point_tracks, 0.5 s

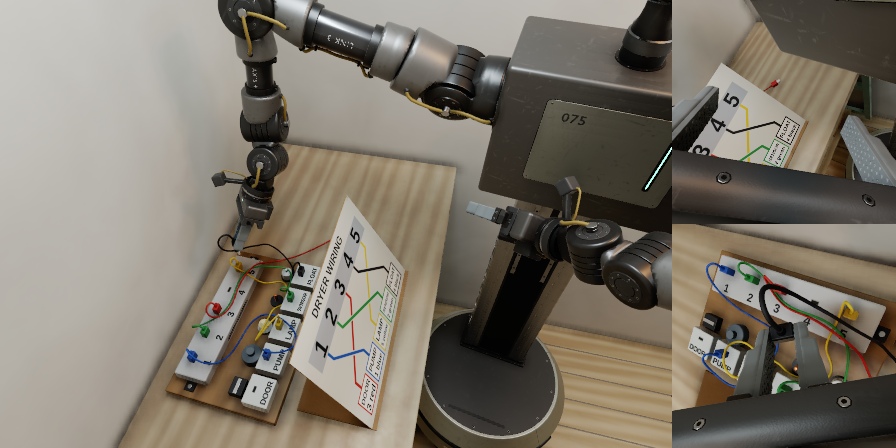R -224 40 1073, -38 83 40, -28 -51 81, 19. L 297 -11 863, -39 -25 89, 85 28 45, 110. Base. Camera 1058, -6 -64 -77
0: (253.9, 195.7, 1.026)
1: (238.3, 245.3, 1.058)
2: (236.5, 236.0, 1.089)
10: (547.7, 234.5, 0.756)
11: (519.8, 226.6, 0.892)
12: (470.7, 206.7, 0.834)
base: (0.000, 0.000, 0.000)

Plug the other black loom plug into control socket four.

0: (254.5, 233.1, 1.046)
1: (228.7, 267.6, 1.100)
2: (230.5, 261.7, 1.116)
10: (547.7, 234.4, 0.756)
11: (519.9, 226.6, 0.892)
12: (470.7, 206.6, 0.834)
